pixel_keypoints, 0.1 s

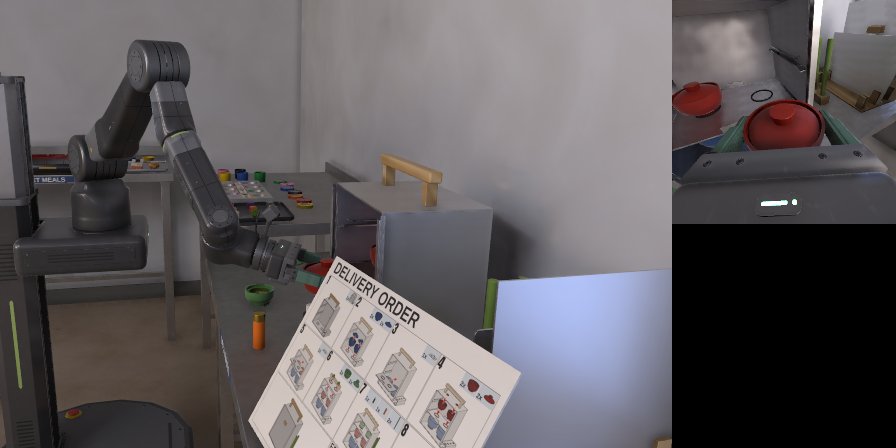R -9 98 1157, 96 29 0, -7 24 -97, 99. Base. Camera 1306, 3 -97 -24

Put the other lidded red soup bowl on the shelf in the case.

R440547502501560498497587506 B500500500
